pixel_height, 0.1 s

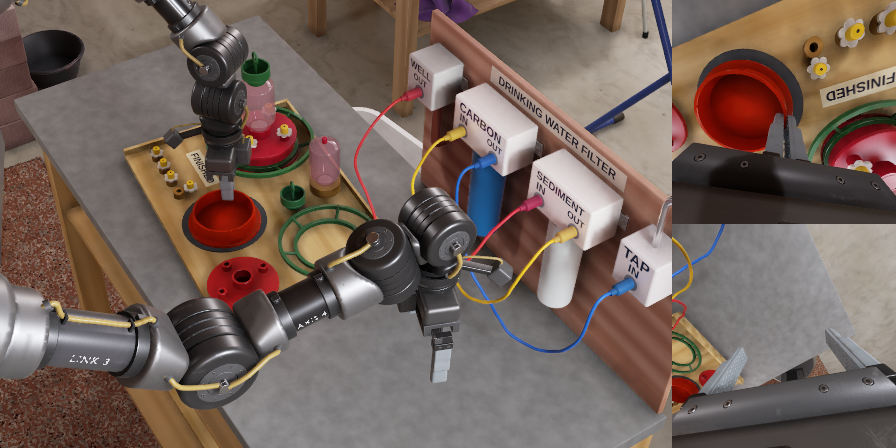R 119 1150 953, 0 100 0, 18 0 -98, 110. L -193 1347 1454, 0 100 0, 8 0 100, 4. Camera 1388, 0 70 71, 100 0 0

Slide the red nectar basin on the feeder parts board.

R426337239 L227190041500499500514
